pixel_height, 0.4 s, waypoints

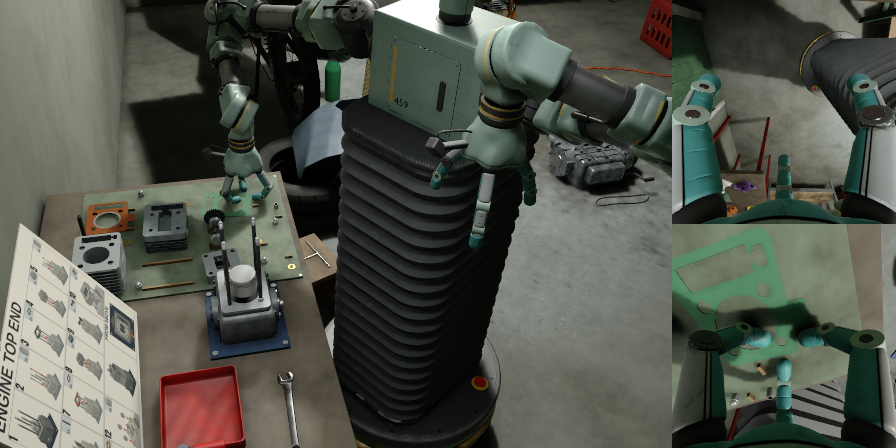R -194 972 1281, 0 100 1, 70 0 72, 35, tips 0 -25 132, 23 13 132, -22 13 132. L 234 585 766, 0 100 0, -72 0 70, 142, tips 0 82 147, 71 -41 147, -71 -41 147. Base. Camera 971, 2 63 77, 100 -3 0

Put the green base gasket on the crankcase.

R245197000500500500489t500503500i495497500m505497500 L480204387500500500500 B500500500
